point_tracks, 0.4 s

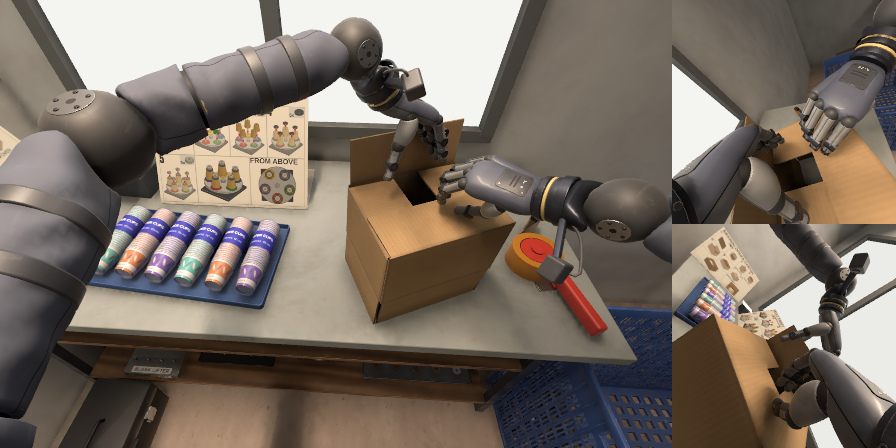R 201 -33 541, -20 19 96, -77 -64 -3, 17, tips 14 32 124, 21 65 125, 4 64 125, -13 65 122, -28 67 109. L 141 -105 556, 9 77 63, -88 35 -31, 96, tips 15 10 124, 21 -102 125, 4 -104 125, -13 -104 122, -28 -102 103. Base. Head 4 46. Camera 1391, 0 -70 -72
0: (501.8, 180.9, 0.425)
1: (460.8, 210.5, 0.541)
2: (444.3, 196.5, 0.540)
3: (0.014, 0.032, 0.124)
4: (0.021, 0.065, 0.125)
5: (0.004, 0.064, 0.125)
6: (-0.013, 0.065, 0.122)
7: (-0.028, 0.067, 0.109)
10: (420.4, 93.2, 0.480)
11: (387.5, 173.6, 0.538)
12: (440.6, 154.0, 0.574)
13: (0.015, 0.010, 0.124)
14: (0.021, -0.102, 0.125)
15: (0.004, -0.104, 0.125)
16: (-0.013, -0.104, 0.122)
17: (-0.028, -0.102, 0.103)
base: (0.000, 0.000, 0.000)
head: (0.062, 0.800)

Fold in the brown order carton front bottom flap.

0: (500.2, 183.5, 0.432)
1: (464.8, 216.7, 0.548)
2: (439.6, 195.4, 0.547)
3: (0.018, 0.012, 0.127)
4: (0.020, 0.065, 0.125)
7: (-0.027, 0.067, 0.109)
10: (373.8, 71.6, 0.470)
11: (350.4, 150.2, 0.556)
12: (413.3, 130.7, 0.556)
14: (0.021, -0.104, 0.124)
16: (-0.013, -0.105, 0.122)
17: (-0.028, -0.103, 0.103)
